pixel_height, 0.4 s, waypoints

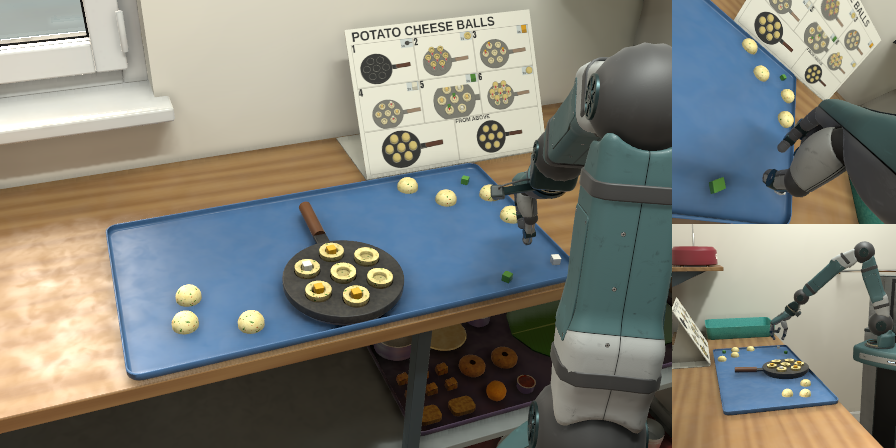R 319 694 992, 9 100 0, 2 0 100, 16, tips 15 25 124, 15 69 125, 6 43 74. Base. Camera 775, 0 57 82, 100 -1 0

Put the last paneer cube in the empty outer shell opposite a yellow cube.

R559237056499507496499t501499500i500500500m500500500 B500500500
